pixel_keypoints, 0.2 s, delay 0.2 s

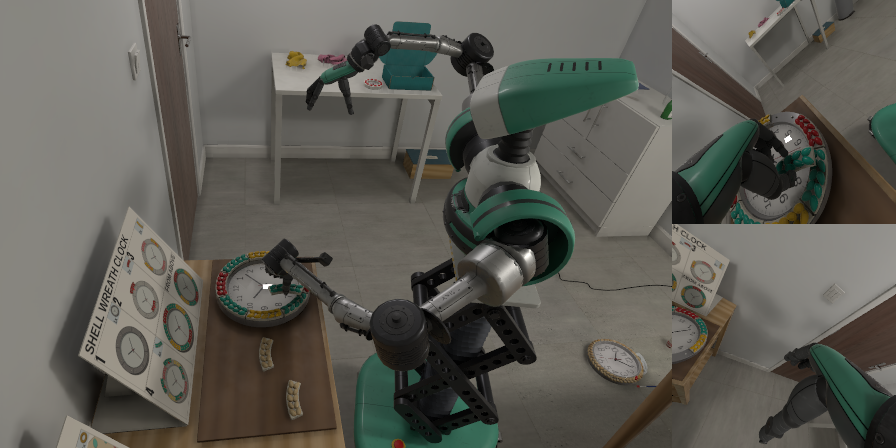R -16 -329 1295, -9 78 62, -99 -13 1, 96, tips 15 -12 123, 21 106 124, 4 106 125, -13 107 122, -28 104 102. L -130 159 1190, -8 79 61, 9 62 -78, 11, tips 15 -28 124, 15 -66 125, 7 -44 67, -10 -41 59, -21 -41 54. Base. Camera 955, 10 -78 -62

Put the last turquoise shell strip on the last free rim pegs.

R497263500514330500473322500 L456500571452553571456547562t501496499i501505499m500500500r500500501l500500500 B500500500
